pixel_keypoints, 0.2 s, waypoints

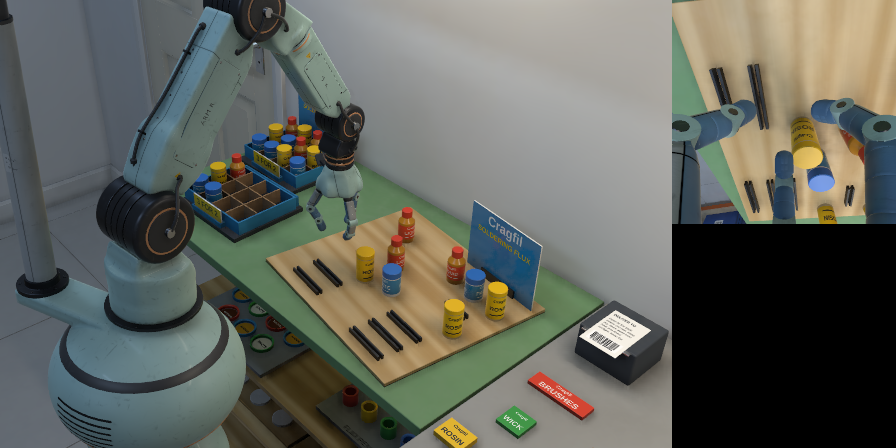R 7 3 1712, 0 83 56, 100 3 -5, 53, tips 0 -35 147, 30 17 147, -30 17 146. Base. Camera 1064, 0 -83 -55

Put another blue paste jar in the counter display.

R544455469525528470557530470t500500500i500501500m500500500 B500500500
